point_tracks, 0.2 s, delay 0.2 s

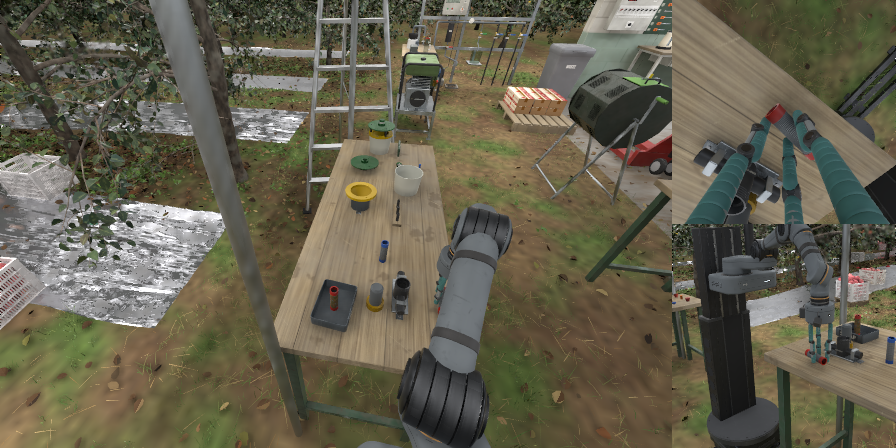R 356 241 959, 0 75 66, 93 24 -27, 40. Base. Camera 848, 0 -76 -65
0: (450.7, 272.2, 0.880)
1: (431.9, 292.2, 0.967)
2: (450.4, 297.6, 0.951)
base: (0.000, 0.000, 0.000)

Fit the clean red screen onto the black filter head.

0: (454.7, 260.1, 0.844)
1: (435.8, 284.1, 0.925)
2: (452.9, 285.2, 0.922)
